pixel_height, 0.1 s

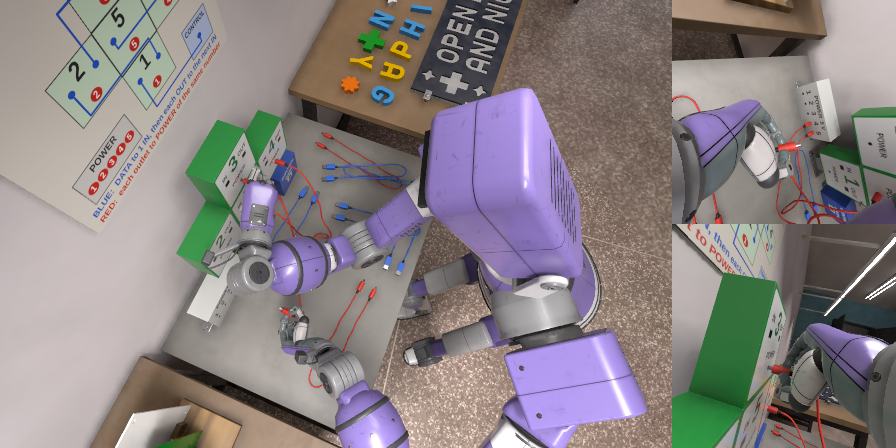R -182 773 393, -18 61 77, 30 -71 63, 1, tips 17 35 106, 18 57 108, 7 45 63, -10 43 56. L -116 941 146, -26 27 93, 55 -75 38, 2, tips 17 -34 106, 18 -57 108, 7 -45 64, -10 -43 57. Base. Camera 1094, -1 93 36, 100 1 0

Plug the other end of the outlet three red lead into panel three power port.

R252181321500500500499t502510495i502489494m500500500r500500500 L288309153500500500498t500496498i501505498m500500500r500500500 B500500500
